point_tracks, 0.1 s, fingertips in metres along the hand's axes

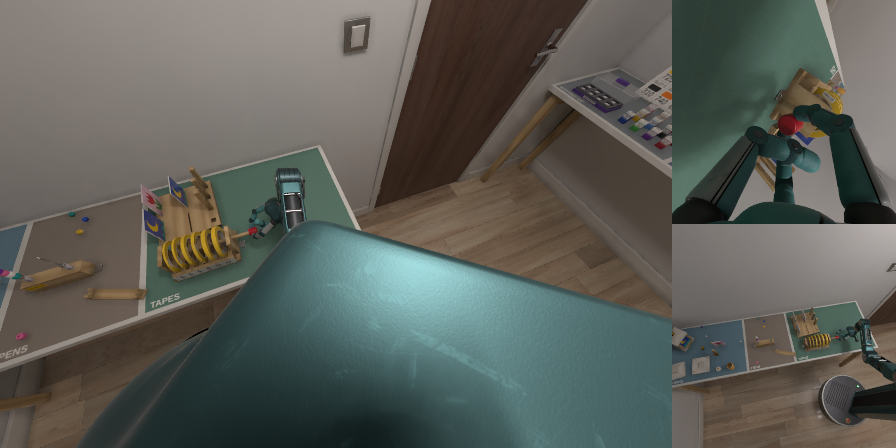R -265 21 762, -75 56 36, -54 -19 -82, 31, tips 0 29 106, 19 11 154, -18 10 153. Base. Head -72 61. Camera 740, 0 -48 -88
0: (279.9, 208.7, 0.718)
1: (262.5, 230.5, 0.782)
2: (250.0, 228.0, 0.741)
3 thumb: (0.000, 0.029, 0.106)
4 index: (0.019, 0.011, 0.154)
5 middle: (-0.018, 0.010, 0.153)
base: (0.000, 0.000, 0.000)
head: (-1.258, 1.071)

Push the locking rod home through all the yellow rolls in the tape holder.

0: (278.6, 209.0, 0.717)
1: (259.6, 230.5, 0.776)
2: (250.7, 228.7, 0.746)
3 thumb: (0.000, 0.029, 0.107)
4 index: (0.007, 0.004, 0.149)
5 middle: (-0.006, 0.003, 0.148)
